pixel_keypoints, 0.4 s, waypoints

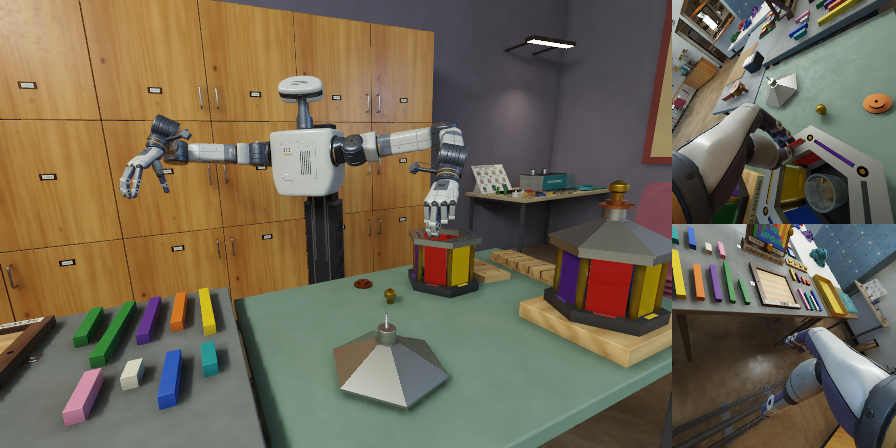R -572 -99 972, 4 98 21, -35 21 -91, 96, tips 15 -12 123, 21 106 124, 4 106 125, -13 107 122, -28 104 102. L 257 22 822, 4 99 15, 55 -14 82, 0, tips 15 -38 124, 24 -52 126, 7 -52 125, -10 -43 56, -22 -42 51. Base. Camera 368, -4 -98 -21

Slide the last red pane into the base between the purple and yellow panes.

R308391500 L599442500598510500596512500t501486495i498507497m500506497r500500500l501502501 B500500500
